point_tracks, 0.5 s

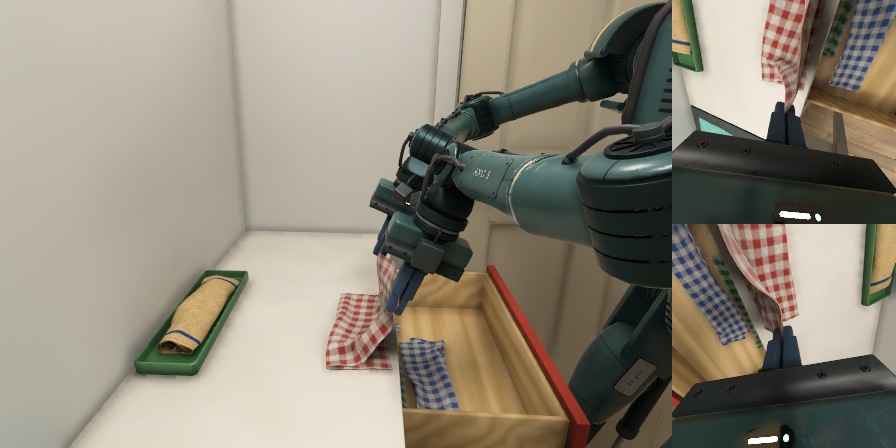R 84 47 840, -38 86 35, -92 -40 -1, 2. L 86 113 643, -37 87 33, 92 39 2, 2. Base. Camera 1208, 0 -95 -32
0: (408.2, 191.2, 0.798)
1: (385.7, 250.6, 0.840)
2: (374.9, 245.9, 0.840)
10: (432.7, 229.7, 0.604)
11: (402.3, 305.4, 0.643)
12: (388.2, 299.5, 0.643)
base: (0.000, 0.000, 0.000)

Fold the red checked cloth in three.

0: (424.9, 207.3, 0.804)
1: (401.3, 265.3, 0.846)
2: (391.5, 261.0, 0.846)
10: (455.5, 251.4, 0.609)
11: (423.5, 325.0, 0.649)
12: (410.7, 319.6, 0.648)
